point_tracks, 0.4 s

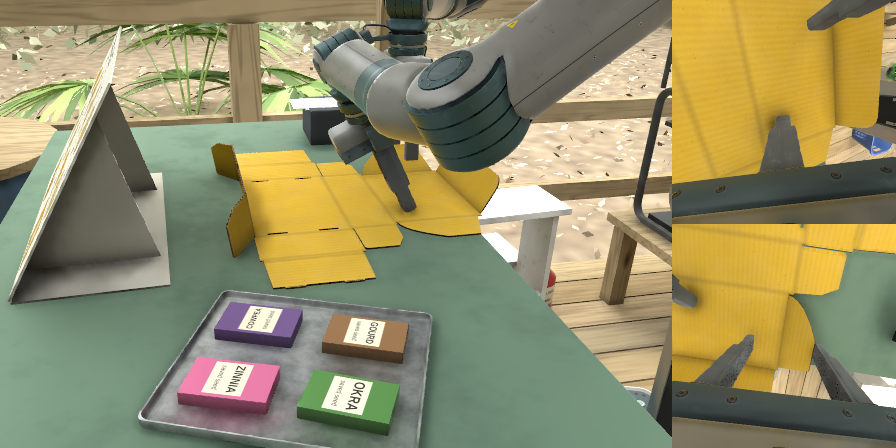R 122 -144 1216, -1 93 38, -22 -37 90, 92. L 115 -35 1071, 41 78 47, 88 -47 1, 0. Base. Camera 434, 1 -91 -42
0: (404.2, 79.2, 1.170)
1: (411.2, 153.1, 1.166)
2: (392.2, 137.1, 1.266)
10: (377.9, 139.0, 1.015)
11: (411.4, 198.4, 1.071)
12: (400.5, 204.1, 1.071)
base: (0.000, 0.000, 0.000)

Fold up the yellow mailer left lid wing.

0: (399.6, 88.6, 1.198)
1: (406.7, 160.5, 1.192)
2: (388.5, 145.6, 1.291)
10: (379.7, 144.7, 1.019)
11: (413.2, 203.2, 1.075)
12: (402.4, 209.0, 1.075)
